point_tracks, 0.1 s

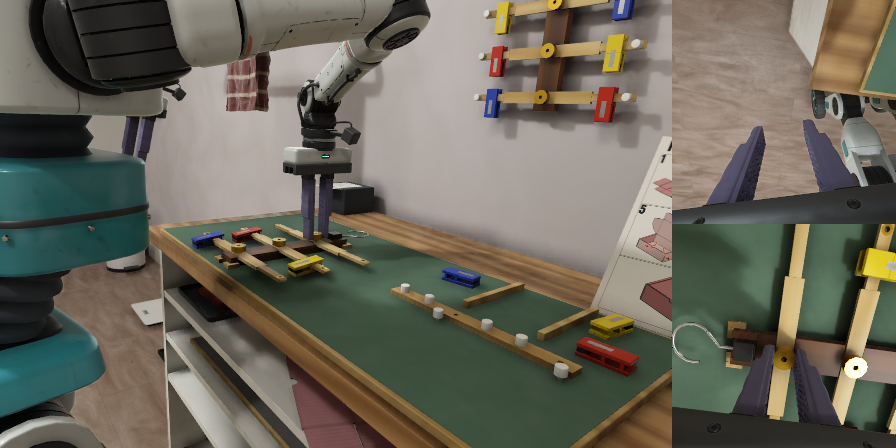R -40 16 923, -4 97 23, -81 10 -58, 23. L -483 -142 1105, -19 98 3, 80 17 -57, 45. Base. Camera 279, 4 -97 -23
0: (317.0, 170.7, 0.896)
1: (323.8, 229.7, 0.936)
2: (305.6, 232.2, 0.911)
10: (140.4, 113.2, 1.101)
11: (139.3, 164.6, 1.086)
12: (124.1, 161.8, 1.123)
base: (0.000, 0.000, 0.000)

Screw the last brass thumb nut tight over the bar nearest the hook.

0: (317.0, 170.7, 0.895)
1: (326.9, 229.3, 0.940)
2: (302.2, 232.6, 0.907)
10: (140.3, 113.3, 1.100)
11: (139.3, 164.6, 1.086)
12: (124.0, 161.9, 1.123)
